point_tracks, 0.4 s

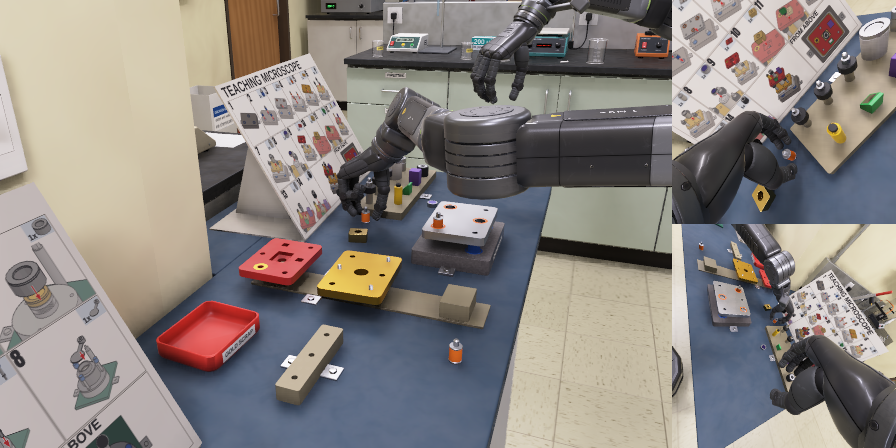R 329 -254 1168, 2 92 39, -92 17 -35, 35, tips 15 22 124, 21 72 125, 4 73 125, -13 73 122, -27 75 109. L 56 -25 1104, 3 92 39, 79 22 -57, 30, tips 15 -24 124, 23 -69 125, 6 -69 125, -10 -40 66, -22 -39 59. Base. Camera 439, -2 -92 -40
0: (507.2, 30.4, 1.121)
1: (513.1, 92.8, 1.178)
2: (489.9, 95.4, 1.159)
3: (0.015, 0.022, 0.124)
4: (0.021, 0.072, 0.125)
5: (0.004, 0.073, 0.125)
6: (-0.013, 0.073, 0.122)
7: (-0.027, 0.075, 0.109)
10: (364.5, 147.1, 1.057)
11: (376.0, 212.3, 1.090)
12: (354.1, 206.7, 1.118)
13: (0.015, -0.024, 0.124)
14: (0.023, -0.069, 0.125)
15: (0.006, -0.069, 0.125)
16: (-0.010, -0.040, 0.066)
17: (-0.022, -0.039, 0.059)
base: (0.000, 0.000, 0.000)

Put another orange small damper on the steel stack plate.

0: (507.2, 30.4, 1.121)
1: (513.1, 92.8, 1.178)
2: (489.9, 95.4, 1.158)
4: (0.021, 0.071, 0.125)
6: (-0.012, 0.072, 0.121)
10: (364.6, 147.7, 1.058)
11: (372.3, 211.8, 1.096)
12: (357.8, 208.2, 1.114)
13: (0.015, -0.030, 0.124)
14: (0.024, -0.064, 0.125)
15: (0.006, -0.064, 0.125)
16: (-0.010, -0.040, 0.065)
